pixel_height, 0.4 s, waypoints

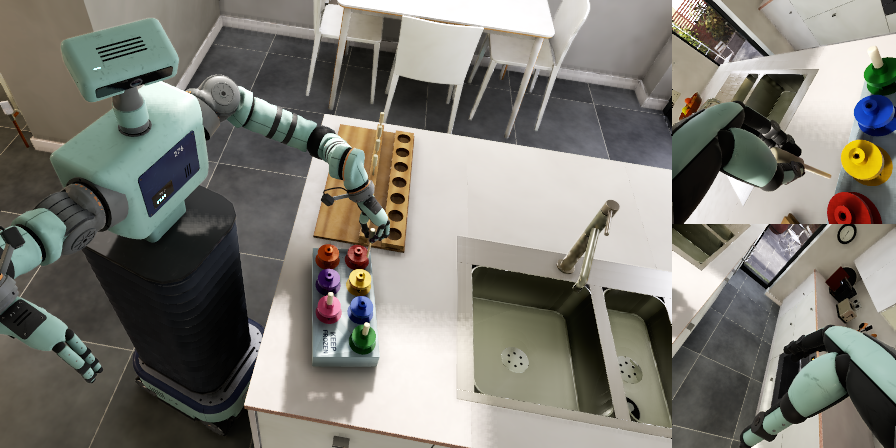R -317 657 289, 0 100 0, 89 0 -46, 81, tips 13 -10 103, 18 89 104, 3 90 105. L 158 947 740, 0 100 -2, -84 1 54, 5, tips 13 -28 104, 19 -45 105, 4 -48 105. Base. Camera 1160, 6 77 63, 100 -8 0

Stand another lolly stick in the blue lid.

R064353503 L369264218498509499495t501485495i499508497m500507497 B500500500
